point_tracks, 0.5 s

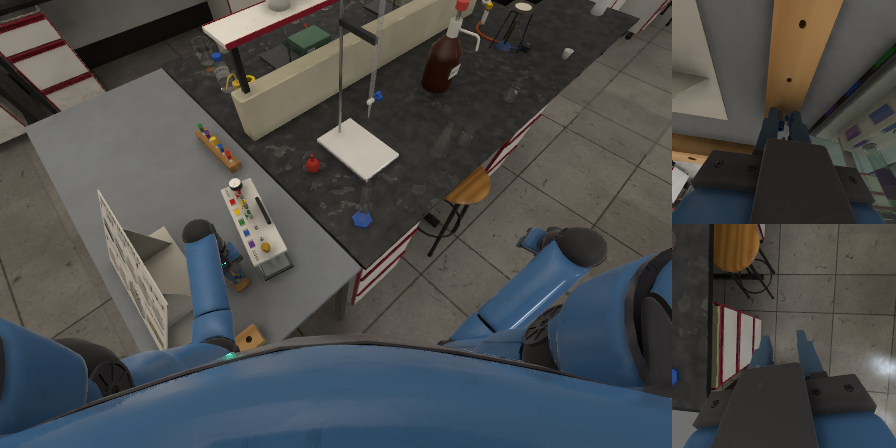R 507 60 721, 28 8 96, 81 51 -28, 36. L -311 165 875, 17 63 76, 74 -59 33, 19. Base. Camera 885, 0 -48 -88
0: (551.5, 246.2, 0.606)
1: (518.9, 240.5, 0.728)
2: (540.7, 252.0, 0.713)
10: (218.0, 254.6, 0.784)
11: (241.8, 271.3, 0.882)
12: (231.2, 279.4, 0.869)
base: (0.000, 0.000, 0.000)

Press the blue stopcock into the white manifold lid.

0: (551.5, 246.1, 0.606)
1: (518.9, 240.4, 0.728)
2: (540.7, 251.9, 0.713)
10: (209.3, 235.8, 0.735)
11: (228.9, 257.5, 0.832)
12: (222.2, 259.6, 0.829)
